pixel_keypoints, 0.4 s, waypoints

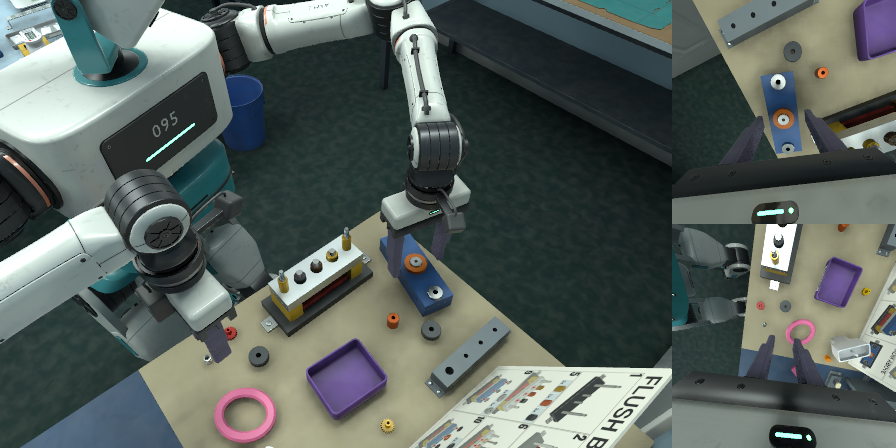R -166 154 645, 2 64 77, 69 55 -48, 34. L 139 62 849, 3 64 77, -91 33 -25, 76. Base. Camera 745, -2 -64 -77

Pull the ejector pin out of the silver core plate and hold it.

R352599500 L578432412554515432588506412 B500500500
